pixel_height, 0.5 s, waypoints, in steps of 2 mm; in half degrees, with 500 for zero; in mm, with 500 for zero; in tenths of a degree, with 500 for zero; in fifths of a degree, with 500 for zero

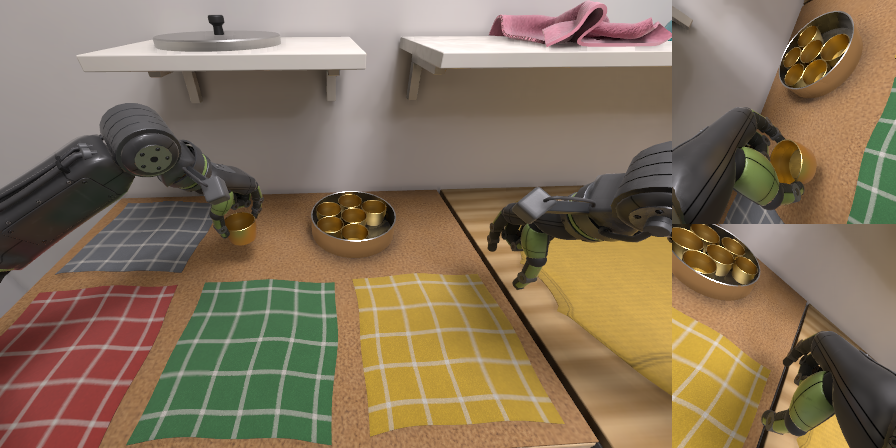R 268 318 310, 0 100 1, -5 -1 100, 42, tips 15 7 124, 15 86 126, 6 44 74, -10 40 66, -22 40 59. L -179 318 412, -14 98 11, -59 1 -81, 34, tips 15 -14 124, 15 -80 125, 6 -45 62, -10 -42 56, -22 -42 51. Base. Head -3 38. Camera 1221, 0 62 79, 100 0 0

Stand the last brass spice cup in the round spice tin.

R505261451500500500499t500499500i499501500m500500500r500500500l500500500 L341205452501488500486t500485498i501514498m500500501r500500500l501501501 B500500500
